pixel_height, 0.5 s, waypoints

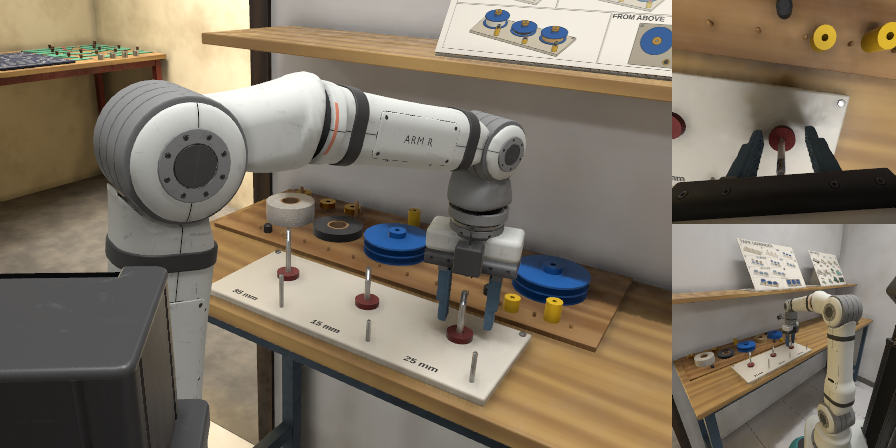R 179 404 689, 1 100 3, 93 0 -37, 47. Base. Camera 438, 1 38 92, 100 -3 0

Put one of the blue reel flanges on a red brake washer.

R546256061546522474497 B500500500
